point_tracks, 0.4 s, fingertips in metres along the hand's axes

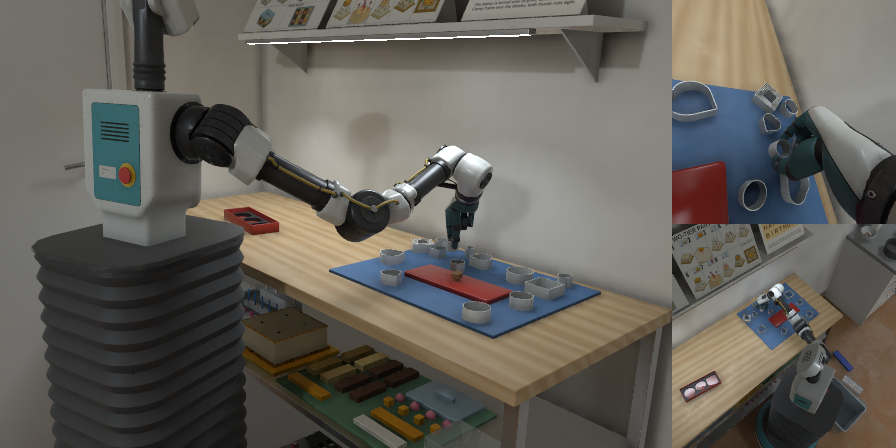R 301 45 1608, -2 97 24, -3 -24 97, 13, tips 15 28 124, 15 69 125, 7 43 67, -9 41 60, -21 40 54. Base. Camera 500, 1 -97 -25
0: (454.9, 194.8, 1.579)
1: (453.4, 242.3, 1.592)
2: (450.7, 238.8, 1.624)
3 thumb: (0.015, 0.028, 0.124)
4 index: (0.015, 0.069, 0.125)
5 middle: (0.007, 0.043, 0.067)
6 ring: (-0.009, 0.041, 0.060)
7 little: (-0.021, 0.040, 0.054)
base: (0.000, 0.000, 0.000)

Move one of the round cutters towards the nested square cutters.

0: (455.0, 196.1, 1.577)
1: (452.9, 243.0, 1.597)
2: (451.3, 240.8, 1.616)
3 thumb: (0.016, 0.033, 0.123)
4 index: (0.016, 0.064, 0.124)
6 ring: (-0.010, 0.041, 0.060)
